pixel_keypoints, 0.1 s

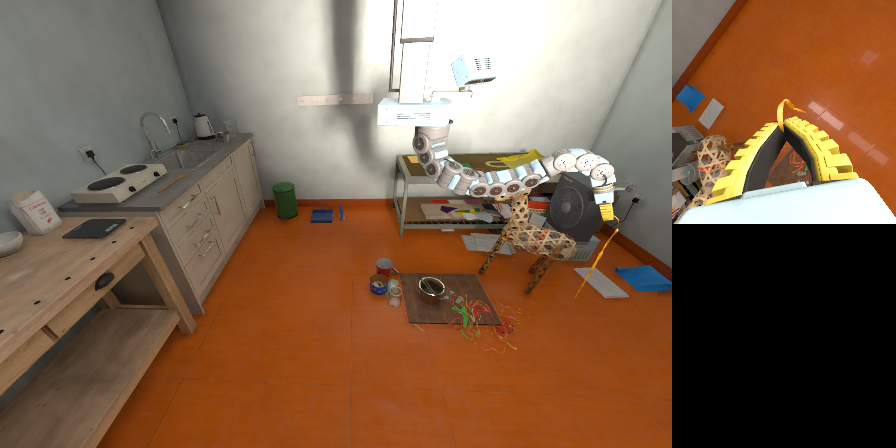R 1151 -25 1126, 43 87 25, -64 49 -60, 0. Base. Camera 1588, -4 -84 -54

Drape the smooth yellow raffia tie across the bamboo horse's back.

R764452500769487503769492497 B553512566
